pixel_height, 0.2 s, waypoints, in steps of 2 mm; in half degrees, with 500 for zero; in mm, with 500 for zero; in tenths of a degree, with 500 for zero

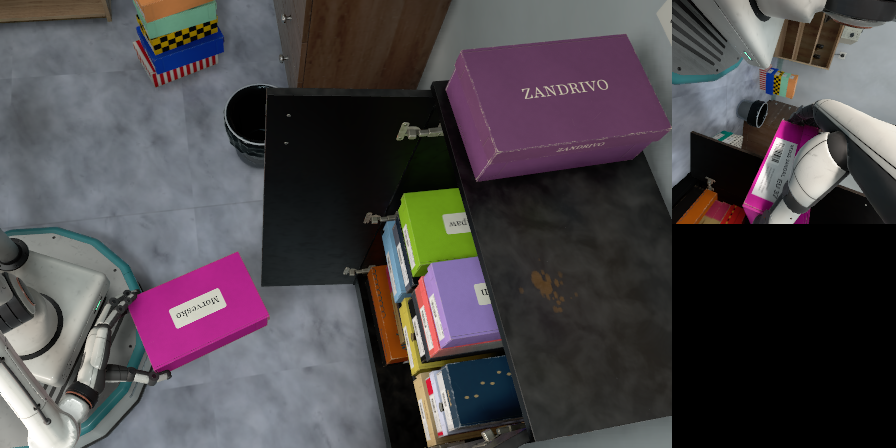R -255 1441 333, 80 43 42, -47 0 88, 136, tips 21 -26 168, 30 158 170, 6 158 172, -17 165 162, -40 152 142. Base. Camera 1983, 11 91 40, 99 -12 0

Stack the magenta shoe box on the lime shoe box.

R150337271500500499500t495528506i501479506m498487502r501495502 B527487502
